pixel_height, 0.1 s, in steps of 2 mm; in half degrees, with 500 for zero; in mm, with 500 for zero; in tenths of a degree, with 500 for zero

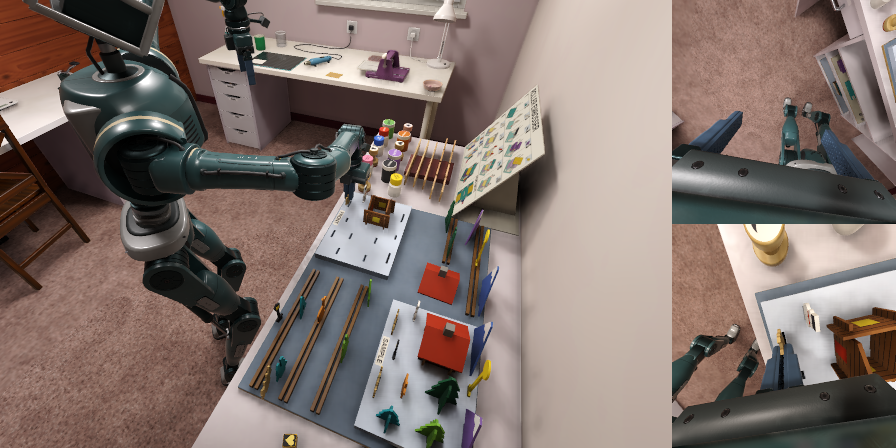R 43 670 796, 0 100 0, 93 0 -36, 3. L -281 400 1070, 0 100 0, 41 0 -91, 110. Base. Camera 1601, 0 71 71, 100 0 0

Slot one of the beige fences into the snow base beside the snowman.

R348195464500500500497 L246073600 B500500500
